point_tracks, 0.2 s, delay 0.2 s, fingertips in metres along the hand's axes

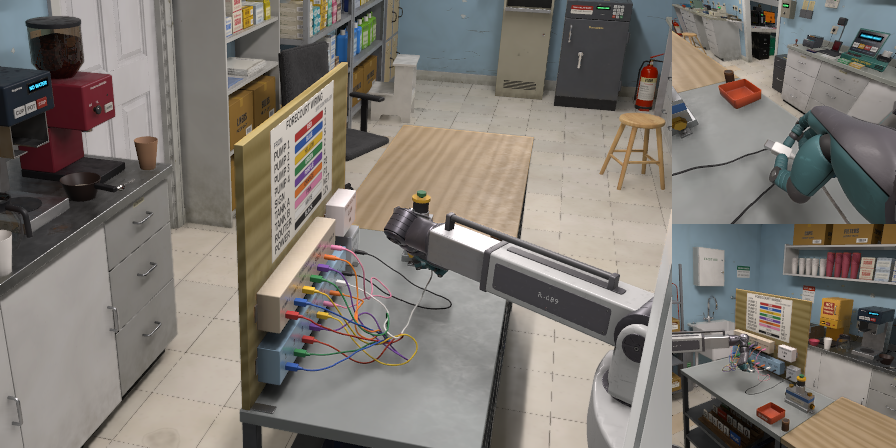R 240 116 2045, -11 62 78, 99 -2 15, 0, tips 19 35 104, 19 59 104, 7 33 70, -8 29 63, -17 31 56. Base. Camera 1028, 2 -92 -40
0: (439.0, 240.1, 1.951)
1: (425.4, 268.7, 2.043)
2: (433.0, 268.4, 2.046)
3 thumb: (0.019, 0.035, 0.104)
4 index: (0.019, 0.059, 0.104)
5 middle: (0.007, 0.033, 0.070)
6 ring: (-0.008, 0.029, 0.063)
7 little: (-0.017, 0.031, 0.056)
base: (0.000, 0.000, 0.000)

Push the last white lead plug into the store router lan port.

0: (437.9, 238.5, 1.956)
1: (423.9, 267.2, 2.047)
2: (431.4, 266.9, 2.050)
3 thumb: (0.019, 0.043, 0.099)
4 index: (0.020, 0.050, 0.100)
5 middle: (0.007, 0.032, 0.070)
7 little: (-0.016, 0.031, 0.057)
